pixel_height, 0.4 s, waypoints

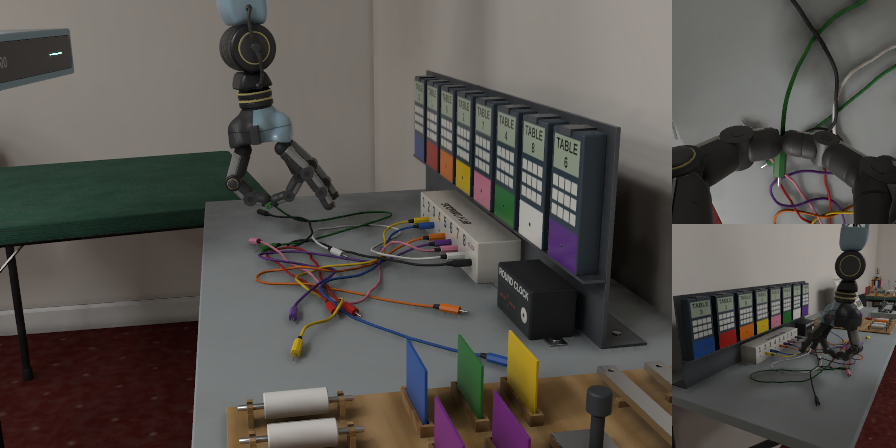R -123 343 1379, 11 99 1, 99 -11 -6, 0, tips 0 -13 158, 30 107 170, 0 8 160, -30 103 172. Base. Camera 411, -1 27 96, 100 3 0

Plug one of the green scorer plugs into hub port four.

R300204070503438504500t500511494i500499501m500482488r500502499 B500500500
